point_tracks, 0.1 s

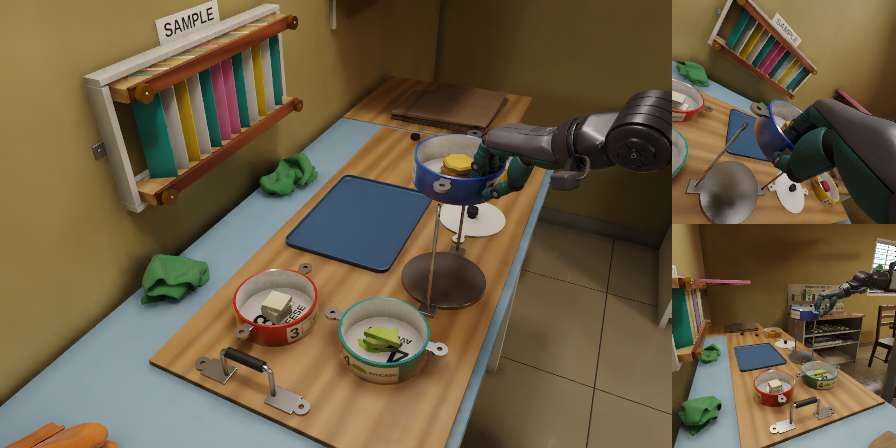R 212 -51 746, -21 60 77, -59 -70 39, 2, tips 15 40 122, 22 61 122, 4 54 122, -13 55 119, -28 64 108. Base. Camera 640, -2 -81 -58
0: (524.5, 124.7, 0.653)
1: (488.9, 192.6, 0.741)
2: (477.9, 182.1, 0.750)
3: (0.015, 0.040, 0.122)
4: (0.022, 0.061, 0.122)
5: (0.004, 0.054, 0.122)
6: (-0.013, 0.055, 0.119)
7: (-0.028, 0.064, 0.108)
base: (0.000, 0.000, 0.000)

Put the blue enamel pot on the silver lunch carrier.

0: (521.8, 139.3, 0.664)
1: (486.8, 203.7, 0.754)
2: (477.1, 194.2, 0.761)
3: (0.013, 0.056, 0.115)
4: (0.021, 0.055, 0.121)
5: (0.004, 0.050, 0.120)
6: (-0.012, 0.054, 0.119)
7: (-0.028, 0.061, 0.108)
